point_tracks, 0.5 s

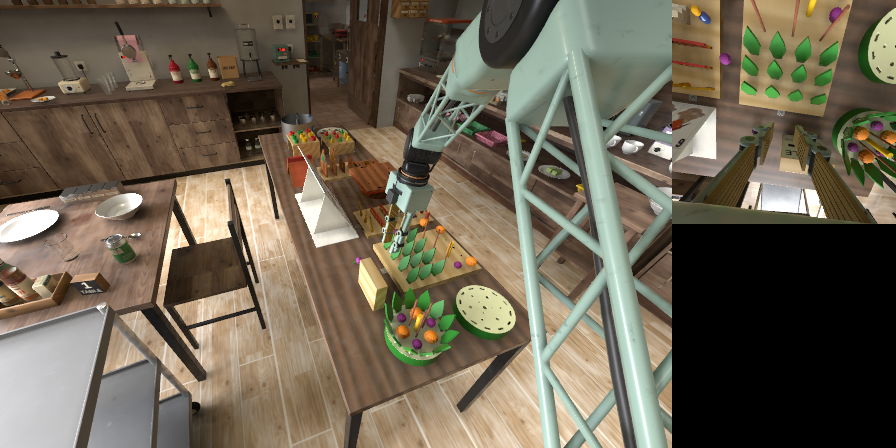R 190 60 935, -12 79 60, 34 60 -72, 41. Base. Camera 788, 0 -77 -64
0: (400.0, 211.9, 0.863)
1: (386.5, 234.9, 0.957)
2: (395.2, 246.5, 0.913)
base: (0.000, 0.000, 0.000)

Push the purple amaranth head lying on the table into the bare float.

0: (373.3, 217.4, 0.943)
1: (363.1, 237.5, 1.039)
2: (367.7, 248.7, 0.993)
